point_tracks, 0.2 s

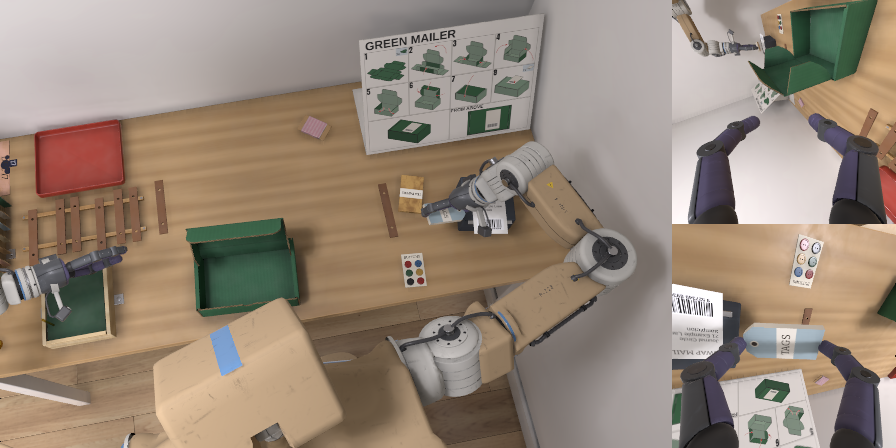R 240 -29 1390, -30 23 93, -94 12 -33, 85, tips 0 -53 146, 0 49 146. L -425 61 1242, 84 -28 46, -40 26 88, 57, tips 0 37 146, 0 -36 147. Base. Camera 1438, 0 -35 -94
0: (473.1, 194.5, 1.278)
1: (466.6, 206.9, 1.407)
2: (424.1, 212.2, 1.372)
3: (0.000, -0.053, 0.146)
4: (0.000, 0.049, 0.146)
10: (51.3, 274.4, 1.186)
11: (114.0, 258.8, 1.276)
12: (117.8, 250.1, 1.208)
13: (0.000, 0.037, 0.146)
14: (0.000, -0.036, 0.147)
base: (0.000, 0.000, 0.000)

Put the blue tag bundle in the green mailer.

0: (473.2, 194.4, 1.279)
1: (463.7, 207.3, 1.405)
2: (427.3, 211.8, 1.375)
3: (0.000, -0.043, 0.146)
4: (0.000, 0.033, 0.145)
10: (51.5, 274.2, 1.186)
11: (114.2, 258.6, 1.276)
12: (118.1, 249.9, 1.208)
14: (0.000, -0.037, 0.147)
base: (0.001, 0.053, -0.075)
